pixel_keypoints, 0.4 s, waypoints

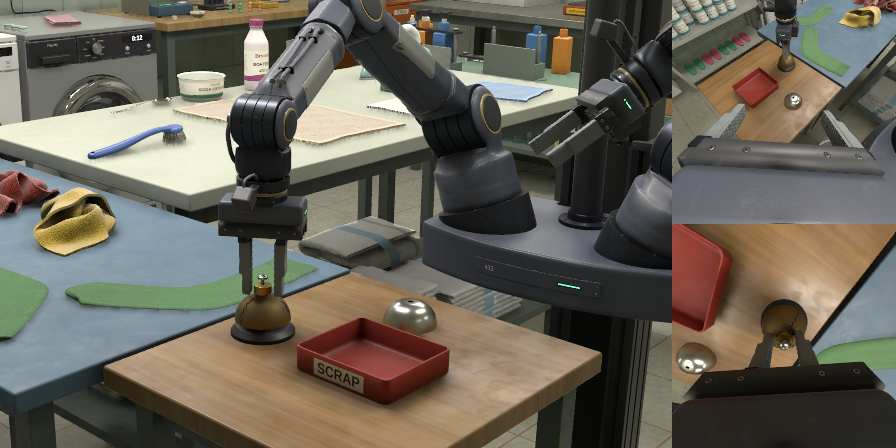R -98 82 1437, -2 95 30, -99 -6 12, 32. L 278 -97 1402, -80 59 11, -1 -19 98, 110. Camera 581, 2 -95 -30

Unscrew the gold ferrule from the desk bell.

R427462500438590502415590498 L785305500700379500720398500
